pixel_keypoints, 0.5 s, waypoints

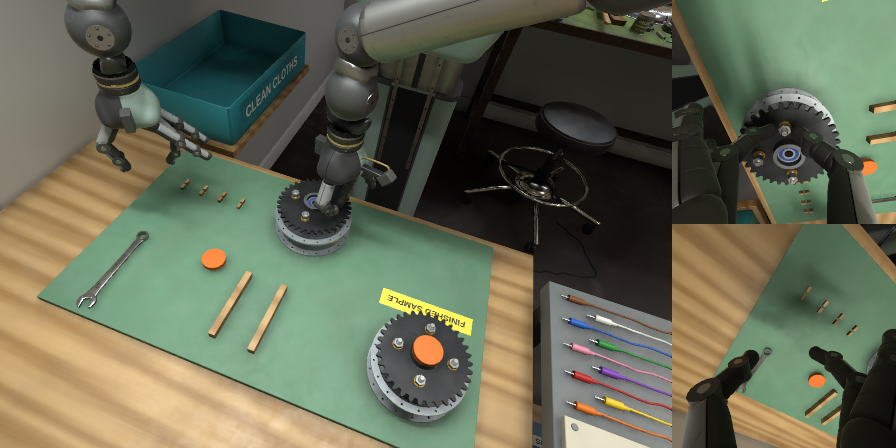R -340 -116 688, -10 64 76, 93 -21 29, 58, tips 0 -39 145, 23 103 129, 0 37 146, -23 101 131. L 0 -36 720, -10 65 76, -58 58 -57, 15, tips 0 18 144, 23 -92 138, 0 -15 146, -23 -88 141. Base. Camera 626, 10 -64 -76

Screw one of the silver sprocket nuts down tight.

R292316501288408500337398501t500500500i500499500m500500500r500502498 L506396499499482496498458504t500501501i500490492m500497501r500490493 B499500500
